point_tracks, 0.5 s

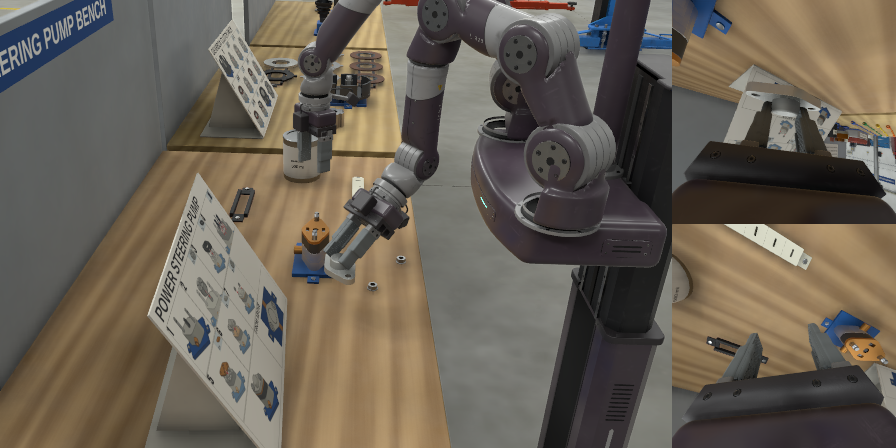R -48 -139 1519, -3 89 46, 57 40 -72, 66. L 7 56 1229, -63 77 -11, 59 38 -71, 35. Base. Camera 729, 2 -89 -46
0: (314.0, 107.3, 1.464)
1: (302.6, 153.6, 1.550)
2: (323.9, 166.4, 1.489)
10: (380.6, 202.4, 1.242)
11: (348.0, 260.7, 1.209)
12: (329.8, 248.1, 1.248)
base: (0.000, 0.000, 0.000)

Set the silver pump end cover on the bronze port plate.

0: (314.1, 107.3, 1.464)
1: (302.6, 153.6, 1.550)
2: (323.9, 166.4, 1.489)
10: (368.3, 164.1, 1.303)
11: (324.5, 211.6, 1.295)
12: (318.1, 201.6, 1.333)
